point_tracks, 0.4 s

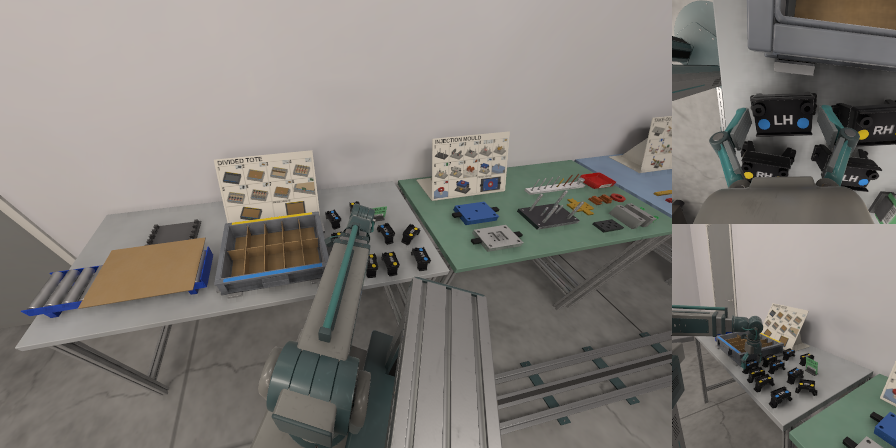R 38 145 937, -20 75 64, -33 -66 67, 84. Base. Camera 799, 0 -71 -70
0: (352.6, 238.8, 0.861)
1: (350.1, 271.7, 0.902)
2: (340.3, 250.9, 0.972)
base: (0.000, 0.000, 0.000)

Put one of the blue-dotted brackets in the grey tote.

0: (352.3, 238.8, 0.861)
1: (348.7, 268.9, 0.911)
2: (341.4, 253.4, 0.964)
